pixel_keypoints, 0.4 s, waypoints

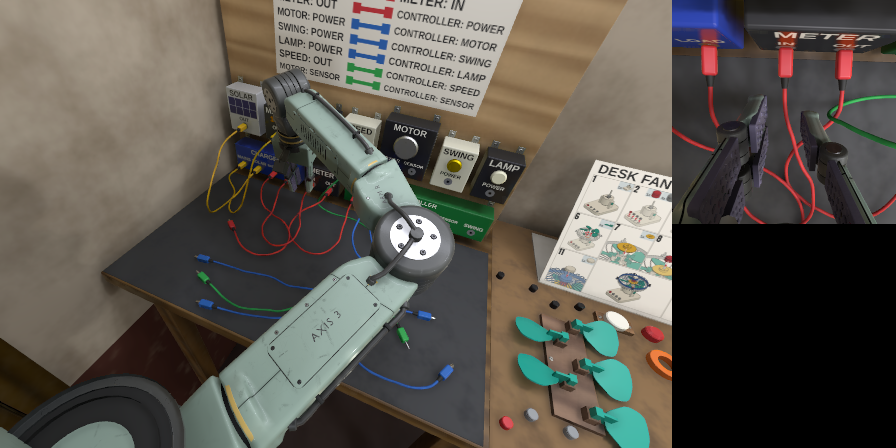R -85 -101 746, 1 55 84, 93 29 -21, 26. Base. Camera 523, 8 -73 -68

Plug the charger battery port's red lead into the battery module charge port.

R422410349418469357439470378 B500500500
